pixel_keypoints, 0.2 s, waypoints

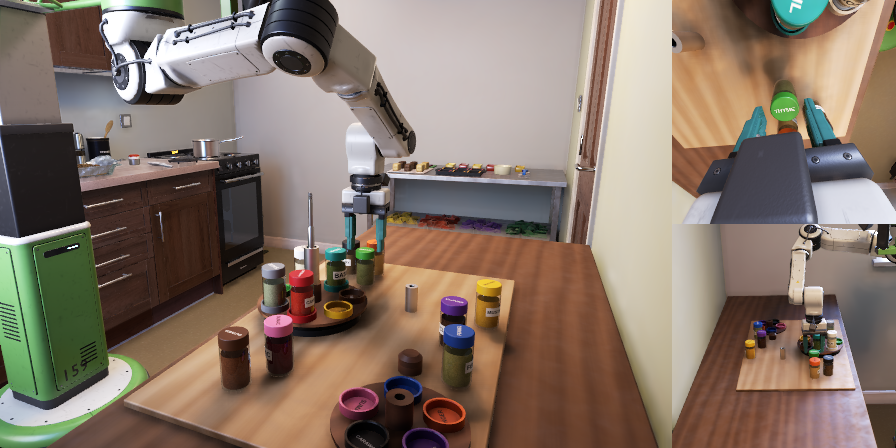R 65 44 989, 1 97 24, -94 -7 32, 56. Base. Camera 386, -1 -97 -24

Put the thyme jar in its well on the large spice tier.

R528468507545550507512545507 B500500500
